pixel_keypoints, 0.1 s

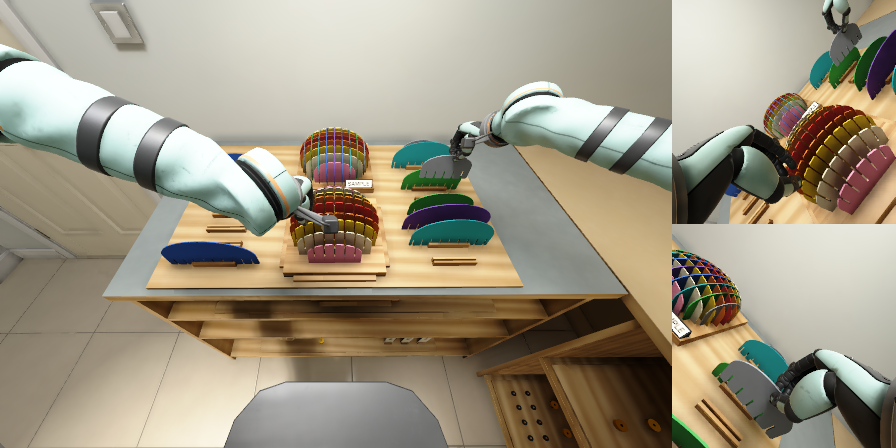R 286 -159 582, -1 52 85, -4 -85 52, 0, tips 15 36 102, 19 46 103, 5 44 102. L -58 -17 457, 2 54 84, -10 84 -54, 6, tips 14 -27 104, 19 -46 104, 4 -45 101. Base. Head 0 45. Camera 1370, 0 -62 -78

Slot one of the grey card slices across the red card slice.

R647303426620386437616378438t500512495i499492496m500494496 L414421506432501501435481508t499502501i500500500m500500499 B500500500 E500500
